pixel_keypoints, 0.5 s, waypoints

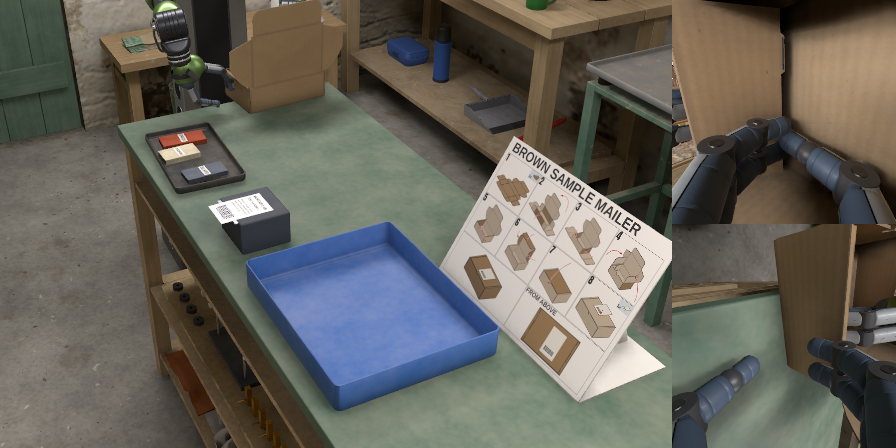R -305 -348 2347, 67 43 61, 60 -80 -10, 40, tips 0 -29 145, 12 28 147, -12 28 147. L -206 -353 2404, -62 78 7, 65 46 61, 0, tips 0 5 144, 12 -3 146, -12 -3 146. Base. Camera 1878, 0 -84 -54

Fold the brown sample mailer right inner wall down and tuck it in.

R351272502380320502391297503t500500500i500499499m500500500 L451254500t500500500i500501500m500500500 B500500500
